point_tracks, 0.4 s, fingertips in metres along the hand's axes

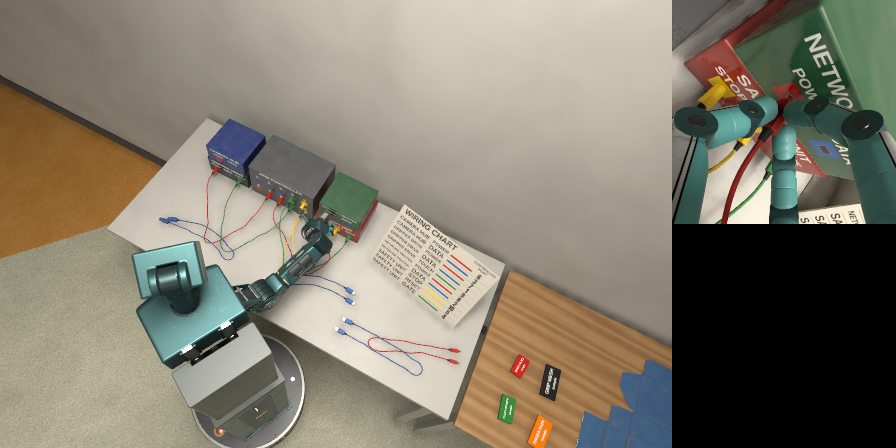R -35 -17 1725, 36 -37 86, 92 -1 -39, 9, tips 0 -14 153, 8 4 151, -13 8 152. Base. Camera 2449, 8 -46 -88
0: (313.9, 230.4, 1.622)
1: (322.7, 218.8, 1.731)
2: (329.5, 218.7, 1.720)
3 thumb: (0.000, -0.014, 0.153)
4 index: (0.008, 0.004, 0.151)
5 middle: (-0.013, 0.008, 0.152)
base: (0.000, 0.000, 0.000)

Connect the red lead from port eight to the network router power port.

0: (314.6, 229.4, 1.624)
1: (324.4, 217.8, 1.731)
2: (329.0, 217.7, 1.723)
3 thumb: (0.000, -0.011, 0.151)
5 middle: (-0.009, 0.005, 0.150)
